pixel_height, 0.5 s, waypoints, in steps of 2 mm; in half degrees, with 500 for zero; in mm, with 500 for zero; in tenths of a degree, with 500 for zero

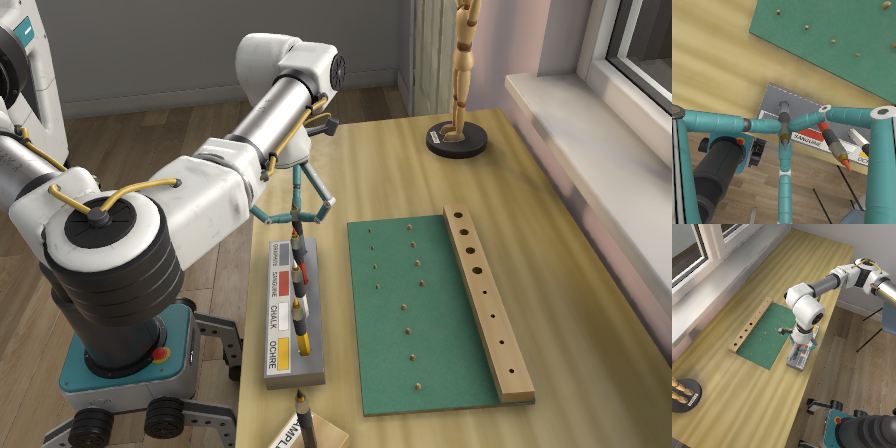R -111 578 673, 0 100 0, -6 0 -100, 11, tips 0 -10 166, 10 6 167, -11 8 167. Base. Camera 1411, -5 65 76, 100 8 0

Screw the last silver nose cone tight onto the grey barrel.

R297226416501537500508t500494500i505503500m496502500
